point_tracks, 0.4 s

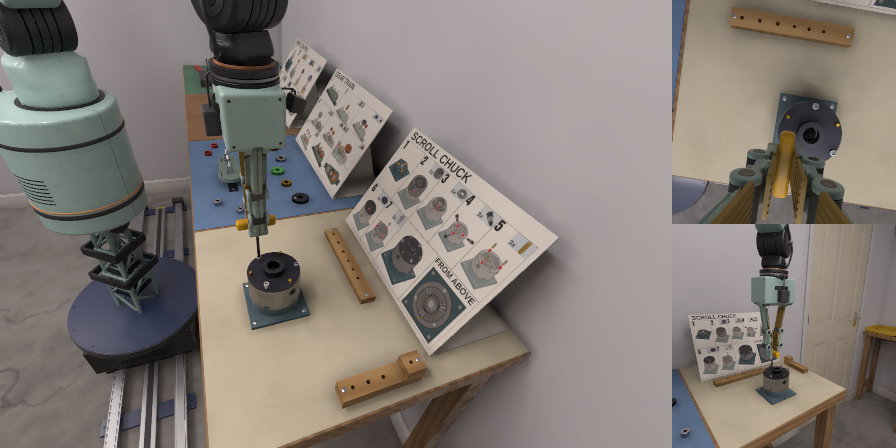R -142 -6 583, -9 78 62, 37 60 -71, 14. Base. Camera 1419, 9 -78 -62
0: (250.9, 159.0, 0.509)
1: (253.6, 213.8, 0.596)
2: (257.4, 225.3, 0.571)
base: (0.000, 0.000, 0.000)

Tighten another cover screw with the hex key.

0: (251.2, 159.7, 0.510)
1: (258.3, 214.7, 0.596)
2: (252.6, 225.0, 0.572)
